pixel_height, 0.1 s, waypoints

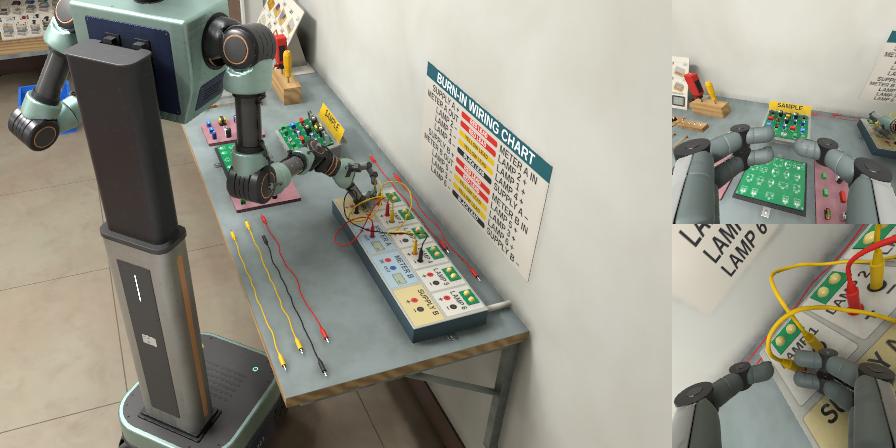R 116 1117 1714, 81 57 14, -23 53 -82, 18, tips 0 -18 129, 12 17 130, -12 17 131. L -391 874 1941, 82 33 46, 49 0 -87, 18, tips 0 18 130, 12 -17 130, -12 -17 130. Base. Camera 1197, 0 59 81, 100 0 0

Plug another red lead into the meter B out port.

R374188080500500500501t500500499i500501500m500500500 L206080323500500500501t500501499i500500500m500500500 B500501500
